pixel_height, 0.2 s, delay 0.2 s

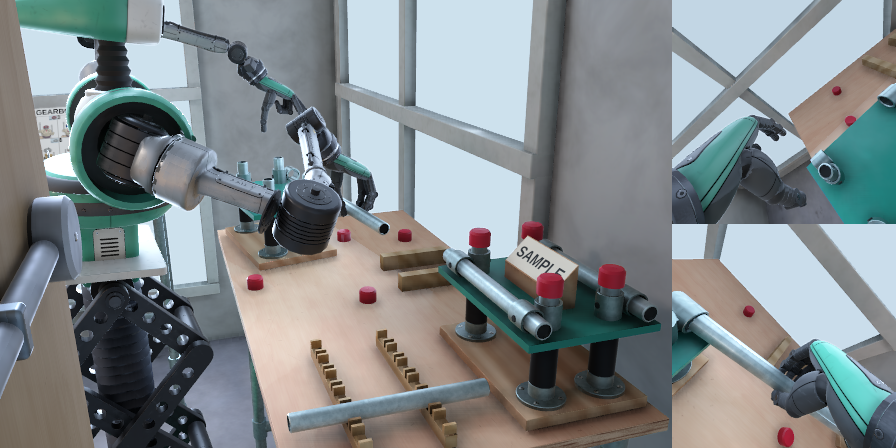R 22 410 1335, 1 100 -3, 89 0 45, 19, tips 16 30 124, 21 64 125, 4 63 125, -12 64 122, -27 60 109. L -149 284 1694, 0 100 1, -97 0 -23, 87, tips 15 4 124, 24 -98 125, 6 -98 125, -10 -41 66, -21 -39 59. Base. Camera 566, -1 32 95, 100 3 0

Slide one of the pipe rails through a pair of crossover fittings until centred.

R348206158500500500485t499526491i499488496m500488494r500497499l500500500 L282125282500500500501t500501501i500500500m500500500l500500500 B500500500
